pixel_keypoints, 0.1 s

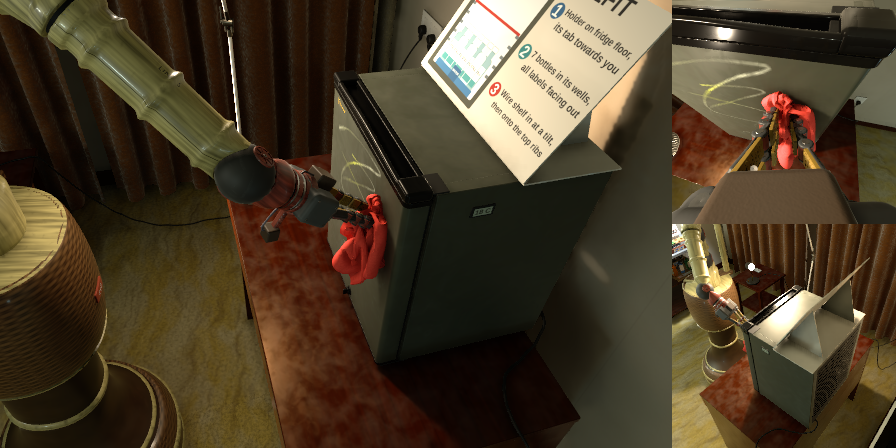R 44 -13 934, 61 20 77, 54 61 -58, 14. Base. Camera 1780, 5 -72 -69

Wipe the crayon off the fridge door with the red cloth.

R474430541513450534522462538 B500500500
